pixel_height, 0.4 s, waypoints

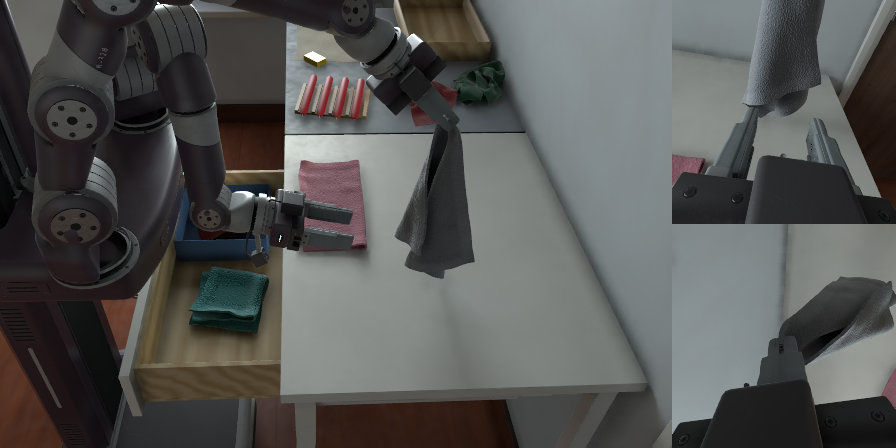R 170 490 767, 69 73 3, -69 67 -28, 3. L 30 712 768, 98 21 1, 1 1 -100, 51. Base. Camera 1015, 1 67 74, 100 -2 0

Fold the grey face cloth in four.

R444113526502513500497 L342231303500482499497 B500500500
